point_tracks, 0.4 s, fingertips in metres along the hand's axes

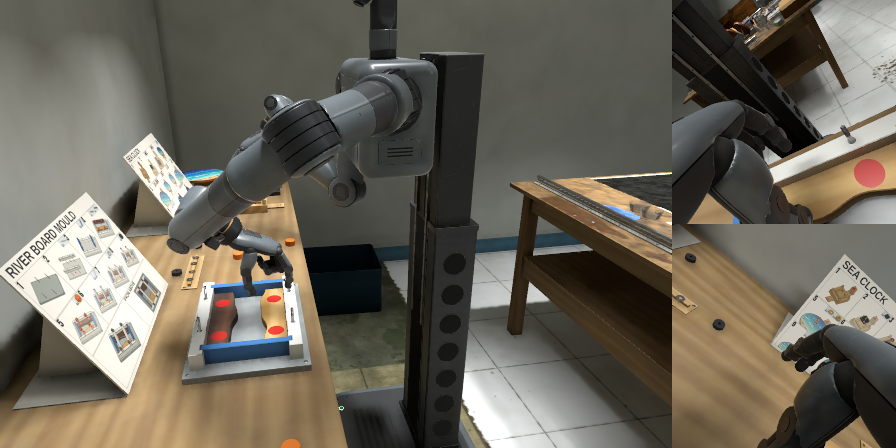R -265 -170 1547, 2 93 36, -99 7 -13, 96, tips 17 -13 122, 29 106 123, 6 107 125, -18 107 121. L -142 129 1023, 11 92 37, -93 23 -29, 39, tips 17 -9 123, 27 -84 125, 6 -44 74, -13 -40 66. Base. Camera 590, -2 -93 -36
0: (249.7, 133.4, 1.504)
1: (271.0, 169.5, 1.555)
2: (234.7, 171.6, 1.539)
3 thumb: (0.017, -0.013, 0.122)
4 index: (0.029, 0.106, 0.123)
5 middle: (0.006, 0.107, 0.125)
6 ring: (-0.018, 0.107, 0.121)
10: (259.0, 232.1, 0.978)
11: (255.0, 287.3, 1.014)
12: (281.8, 279.9, 1.031)
13 thumb: (0.017, -0.009, 0.123)
14 index: (0.027, -0.084, 0.125)
15 middle: (0.006, -0.044, 0.074)
16 ring: (-0.013, -0.040, 0.066)
base: (0.000, 0.000, 0.000)

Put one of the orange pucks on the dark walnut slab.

0: (249.7, 133.4, 1.504)
1: (270.9, 169.4, 1.555)
2: (234.6, 171.6, 1.539)
10: (264.1, 229.4, 0.978)
11: (254.9, 284.2, 1.011)
12: (282.1, 278.9, 1.031)
13 thumb: (0.017, -0.008, 0.123)
14 index: (0.027, -0.085, 0.125)
